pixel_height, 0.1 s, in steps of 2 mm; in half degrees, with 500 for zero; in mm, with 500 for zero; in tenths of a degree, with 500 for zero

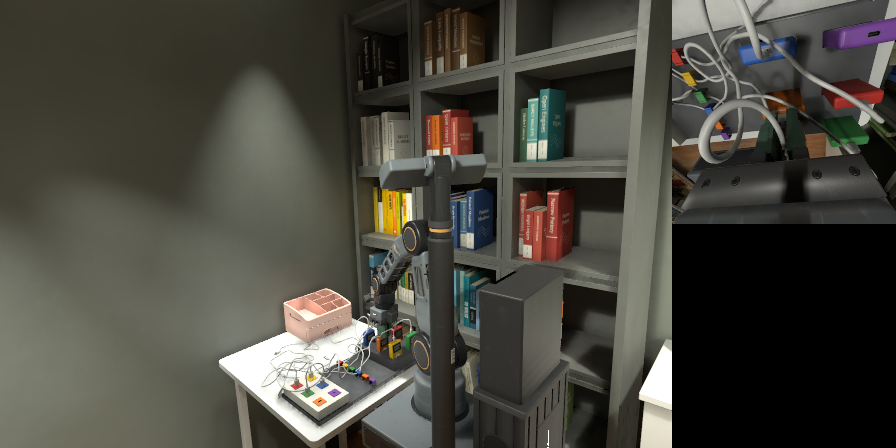R 132 642 1280, -4 100 5, 74 0 68, 10. Base. Camera 762, -1 18 98, 100 6 0

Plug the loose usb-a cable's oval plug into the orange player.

R383330064500500500491 B500500500
